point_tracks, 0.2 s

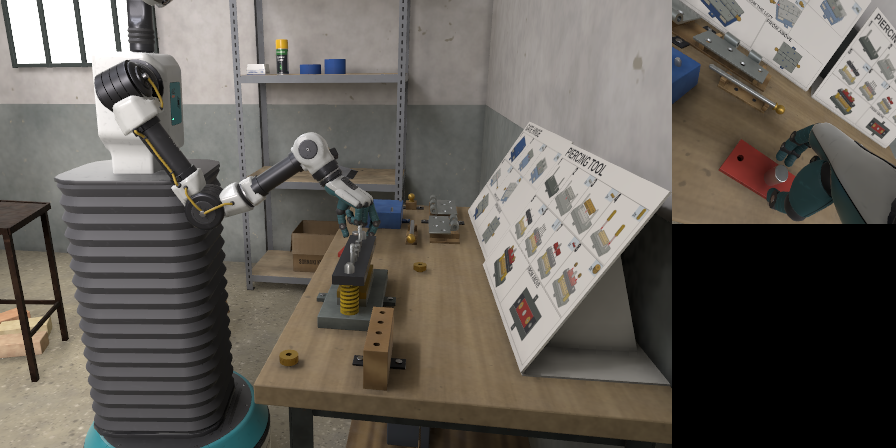R 48 21 1233, 1 96 28, 95 8 -30, 36, tips 15 21 124, 24 72 125, 7 72 125, -10 40 66, -21 39 59. Base. Camera 411, -1 -96 -28
0: (355.7, 181.8, 1.199)
1: (344.3, 230.9, 1.242)
2: (367.2, 233.0, 1.225)
3: (0.015, 0.021, 0.124)
4: (0.024, 0.072, 0.125)
5: (0.007, 0.072, 0.125)
6: (-0.010, 0.040, 0.066)
7: (-0.021, 0.039, 0.059)
base: (0.000, 0.000, 0.000)

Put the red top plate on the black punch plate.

0: (355.6, 181.9, 1.200)
1: (344.6, 231.1, 1.242)
2: (366.7, 233.0, 1.226)
3: (0.015, 0.024, 0.124)
4: (0.024, 0.070, 0.125)
5: (0.007, 0.070, 0.125)
